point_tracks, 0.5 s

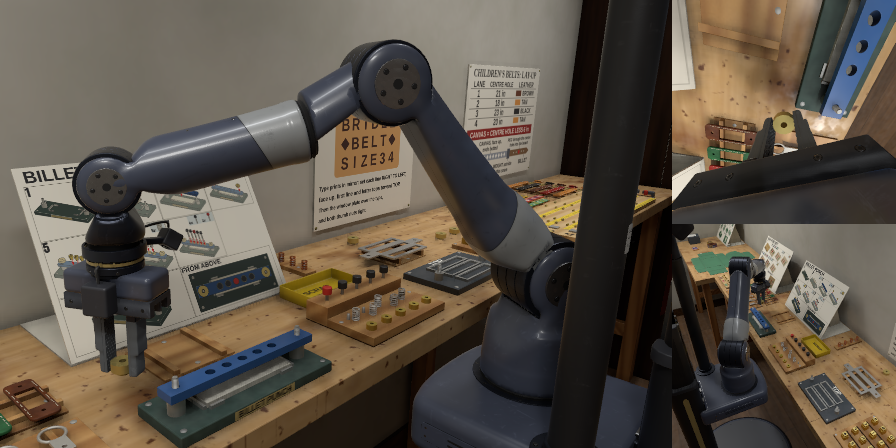R -259 168 684, -3 97 25, 97 9 -21, 28. Base. Camera 413, 3 -97 -26
0: (115.3, 267.5, 0.654)
1: (104.3, 358.4, 0.689)
2: (139.2, 363.9, 0.679)
base: (0.000, 0.000, 0.000)

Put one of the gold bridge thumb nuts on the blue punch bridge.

0: (167.0, 241.9, 0.623)
1: (162.9, 341.2, 0.652)
2: (180.4, 341.2, 0.654)
base: (0.000, 0.000, 0.001)
